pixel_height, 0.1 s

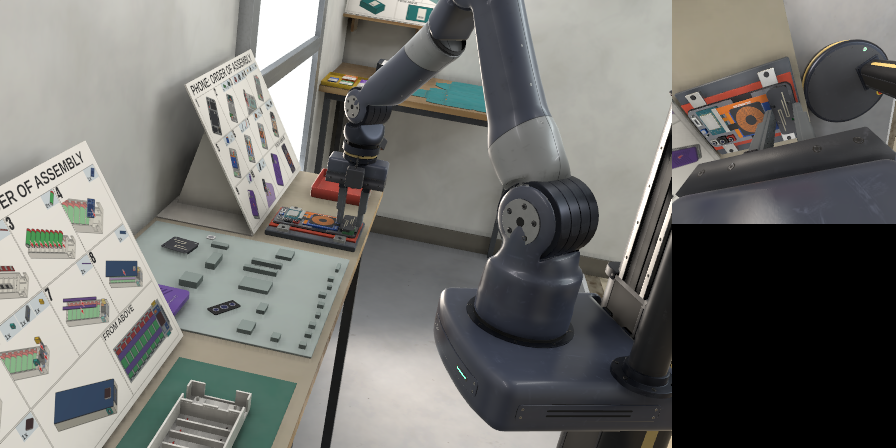R 102 546 1345, -1 100 0, 98 1 -17, 27. Base. Camera 584, 5 39 92, 99 -14 0

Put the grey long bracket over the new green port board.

R349219034500500500495
